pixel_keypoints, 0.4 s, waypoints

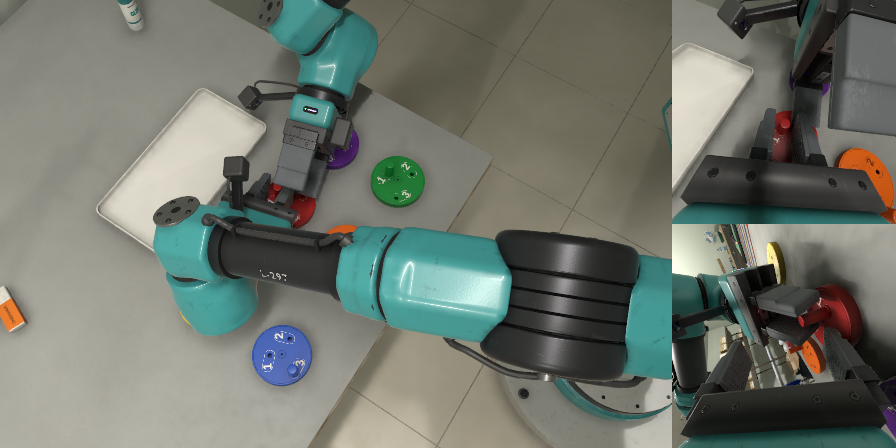R -48 -53 833, -27 96 -1, 13 4 99, 89. L -81 -42 860, 29 -61 74, 95 29 -14, 22. Camera 819, -1 -38 -93

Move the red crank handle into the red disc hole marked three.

R488310509455436508471448513 L403537500446455502432449499
